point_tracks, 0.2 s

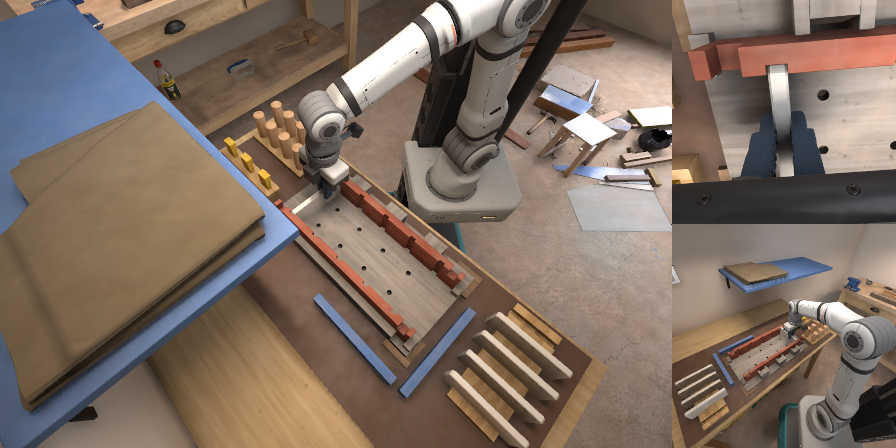R -27 -79 743, 0 50 87, 69 63 -36, 11. Base. Camera 683, -1 -49 -87
0: (322.2, 156.1, 0.638)
1: (319.4, 186.3, 0.748)
2: (328.1, 193.9, 0.737)
base: (0.000, 0.000, 0.000)

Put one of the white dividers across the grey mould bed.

0: (322.2, 156.1, 0.639)
1: (320.9, 187.7, 0.746)
2: (326.6, 192.6, 0.739)
